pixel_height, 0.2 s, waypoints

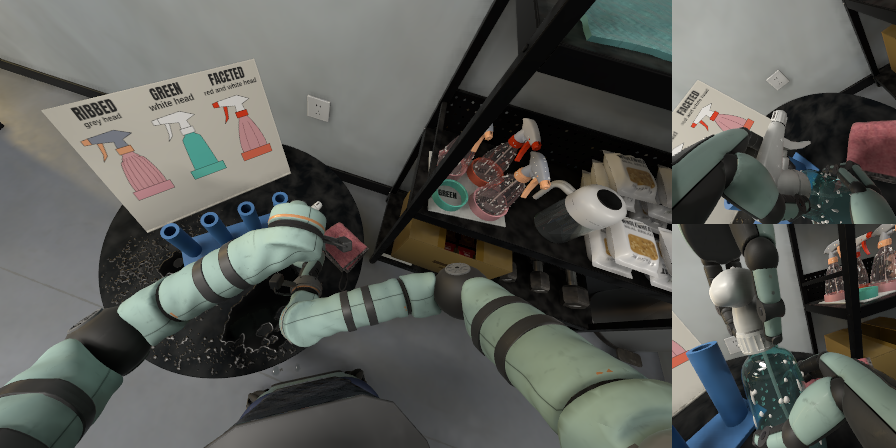R -34 572 218, -53 50 68, 79 0 62, 50, tips 13 9 105, 17 70 105, 3 74 105. L -29 487 218, -2 100 -6, 15 -6 -99, 26, tips 13 -17 104, 18 -55 105, 4 -57 105. Base. Head -12 34. Camera 636, 9 90 44, 99 -10 0

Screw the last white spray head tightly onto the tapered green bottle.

R298244064500481500485t502528494i500483498m500488498 L299230149499545500485t501473491i498518493m500511496
